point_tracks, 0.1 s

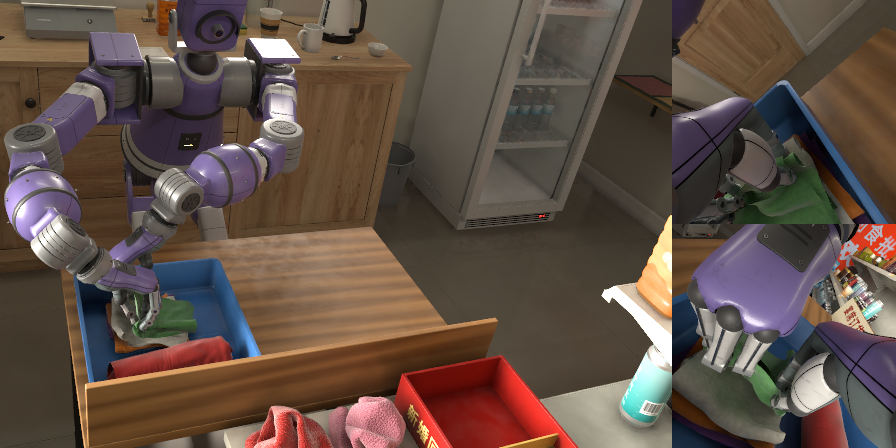R -360 171 1279, 0 87 50, 93 -19 33, 0, tips 15 36 125, 19 51 126, 4 50 126, -13 47 122. L -389 126 1346, 1 88 47, 93 -19 33, 0, tips 14 -37 125, 19 -51 126, 5 -50 126, -13 -49 122. Base. Camera 927, 16 -84 -52
0: (130.4, 261.3, 1.219)
1: (134.6, 317.0, 1.276)
2: (145.6, 314.5, 1.283)
3: (0.015, 0.036, 0.125)
4: (0.019, 0.051, 0.126)
5: (0.004, 0.050, 0.126)
6: (-0.013, 0.047, 0.122)
10: (125.3, 233.9, 1.289)
11: (140.0, 286.9, 1.349)
12: (129.5, 289.1, 1.342)
13: (0.014, -0.037, 0.125)
14: (0.019, -0.051, 0.126)
15: (0.005, -0.050, 0.126)
16: (-0.013, -0.049, 0.122)
base: (0.000, 0.000, 0.000)

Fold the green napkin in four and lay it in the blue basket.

0: (135.3, 254.8, 1.216)
1: (138.3, 311.4, 1.271)
2: (149.3, 309.0, 1.278)
3: (0.018, 0.062, 0.115)
4: (0.020, 0.035, 0.118)
5: (0.005, 0.042, 0.122)
6: (-0.013, 0.046, 0.122)
10: (129.2, 227.3, 1.286)
11: (143.1, 281.0, 1.345)
12: (132.5, 283.1, 1.339)
13: (0.017, -0.061, 0.115)
14: (0.019, -0.036, 0.120)
15: (0.004, -0.043, 0.123)
16: (-0.013, -0.047, 0.121)
